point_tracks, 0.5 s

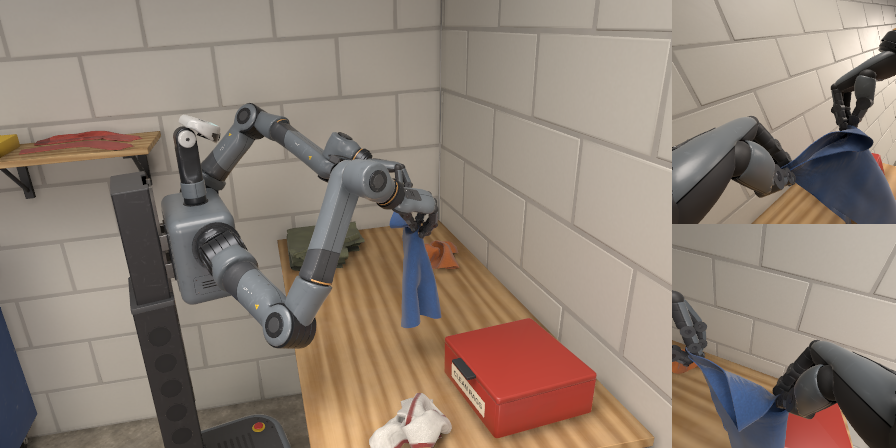R 185 2 1190, 14 67 73, 97 -24 4, 0, tips 13 40 124, 24 49 125, 6 53 126, -13 48 121. L 163 -62 1331, 36 93 -8, -86 36 36, 0, tips 16 -37 124, 24 -51 125, 6 -52 126, -13 -47 121. Base. Camera 844, -6 -93 -37
0: (415.1, 186.2, 1.102)
1: (412.2, 225.0, 1.190)
2: (420.6, 222.9, 1.191)
3: (0.013, 0.040, 0.124)
4: (0.024, 0.049, 0.125)
5: (0.006, 0.053, 0.126)
6: (-0.013, 0.048, 0.121)
10: (381.7, 155.5, 1.341)
11: (395.4, 200.2, 1.335)
12: (402.5, 197.2, 1.328)
13: (0.016, -0.037, 0.124)
14: (0.024, -0.051, 0.125)
15: (0.006, -0.052, 0.126)
16: (-0.013, -0.047, 0.121)
base: (0.000, 0.000, 0.000)

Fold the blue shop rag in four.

0: (415.1, 185.8, 1.103)
1: (412.1, 224.7, 1.190)
2: (420.5, 222.6, 1.191)
3: (0.023, 0.080, 0.101)
4: (0.022, 0.025, 0.112)
5: (0.006, 0.038, 0.117)
10: (381.7, 155.4, 1.341)
11: (395.4, 200.2, 1.335)
12: (402.4, 197.2, 1.328)
13: (0.023, -0.079, 0.101)
14: (0.022, -0.025, 0.112)
15: (0.006, -0.037, 0.118)
16: (-0.013, -0.048, 0.121)
